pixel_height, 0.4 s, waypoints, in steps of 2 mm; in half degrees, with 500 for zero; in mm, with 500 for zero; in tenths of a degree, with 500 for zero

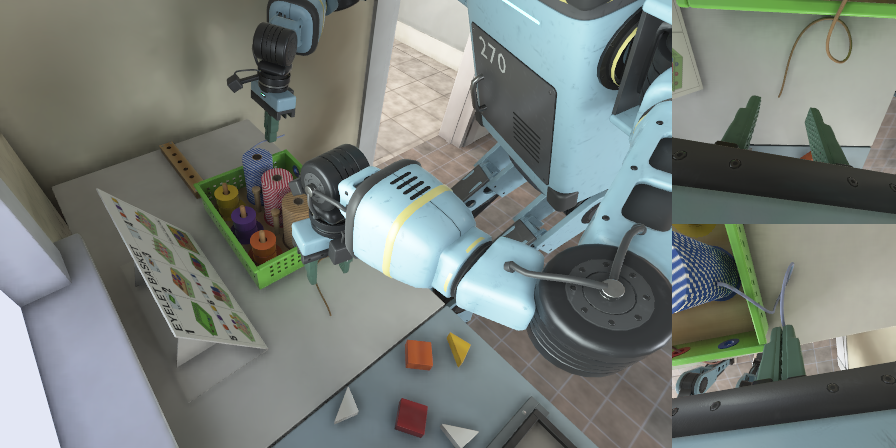R -123 535 749, -11 99 -8, -62 -1 79, 0. L 18 534 369, 0 100 -2, 90 1 43, 50. Base. Camera 1327, 4 75 67, 100 -6 0

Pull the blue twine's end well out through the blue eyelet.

R283151403490504513499 L327270396
